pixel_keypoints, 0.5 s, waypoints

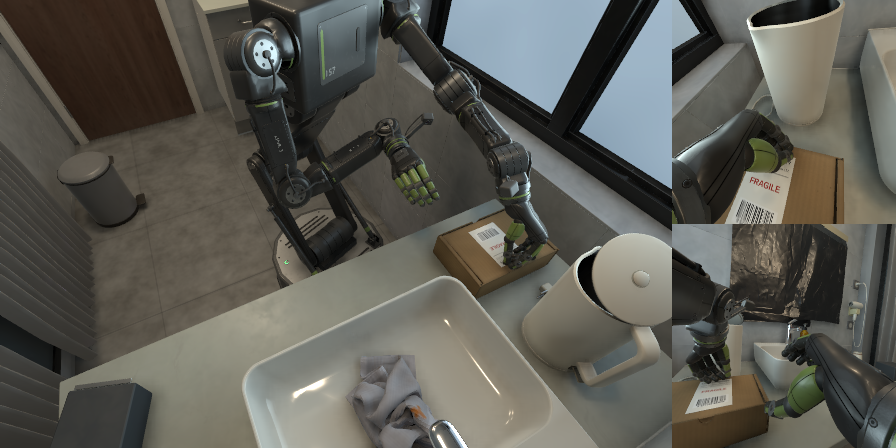R 226 -68 816, 52 85 -3, -26 13 -96, 76, tips 15 1 124, 21 92 126, 4 92 125, -12 92 121, -27 94 108. L 387 82 773, -26 84 48, -86 -43 27, 0, tips 15 -43 124, 21 -54 126, 4 -48 124, -12 -53 117, -27 -55 109. Base. Camera 742, -2 -64 -77

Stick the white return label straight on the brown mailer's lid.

R568391500t500500500i500500500m500500500l500500500 L713430482664496480708521453t500541500i499462500m500461503r499461505l500463499 B500500500
